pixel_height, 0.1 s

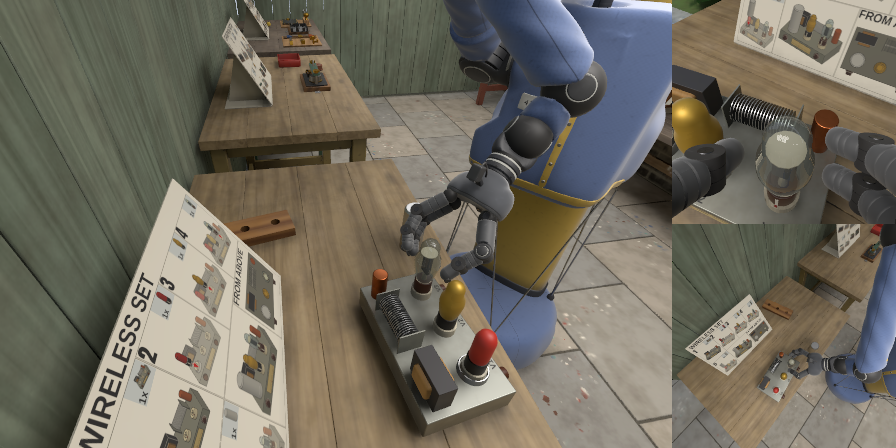R 163 426 440, -63 62 -48, -60 1 80, 60, tips 0 -42 177, 15 41 178, -15 41 178. Base. Camera 568, 0 63 78, 100 0 0

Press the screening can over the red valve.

R430255142500500500501t500500500i500500500m500501500 B500500500
